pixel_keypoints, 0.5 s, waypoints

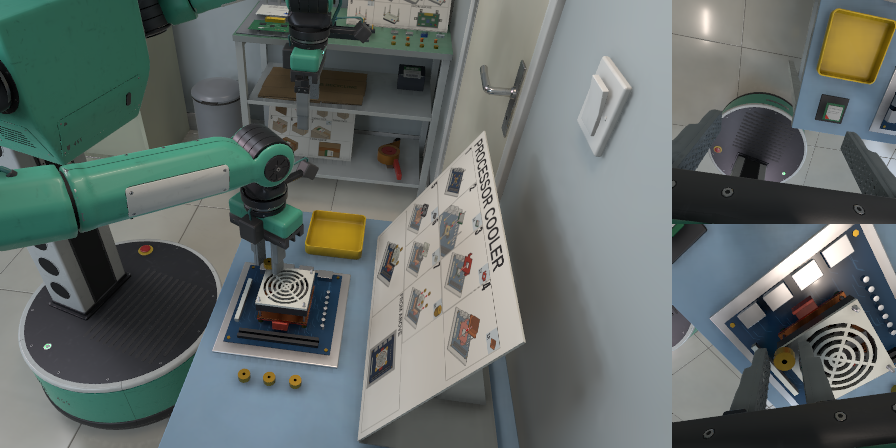R -112 62 831, -4 76 65, 84 38 -39, 27. L -51 -221 938, -5 75 65, -12 65 -75, 110. Camera 675, 4 -75 -66

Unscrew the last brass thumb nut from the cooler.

R429470500425557484440551517 L473230500
